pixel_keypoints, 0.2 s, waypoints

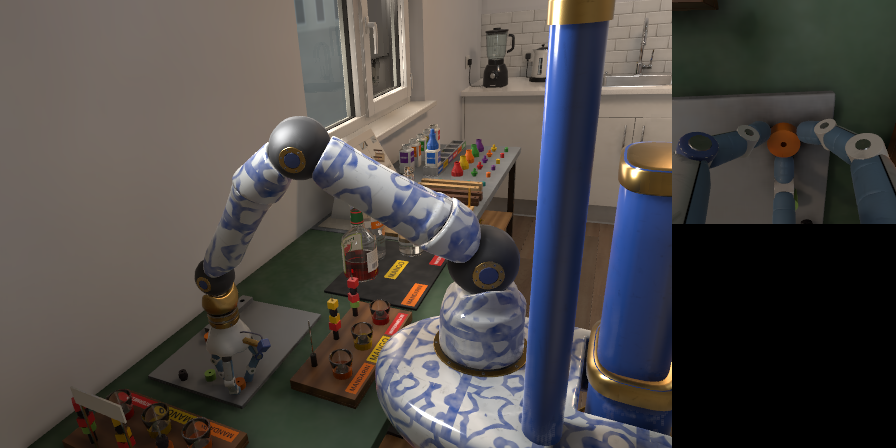R -205 326 1024, 9 91 40, -85 28 -44, 26, tips 0 -22 147, 18 11 147, -18 10 147. Base. Camera 707, -9 -92 -39

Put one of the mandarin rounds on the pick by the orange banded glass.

R391661500408726496395736504t500501500i499499500m502499499 B500500500
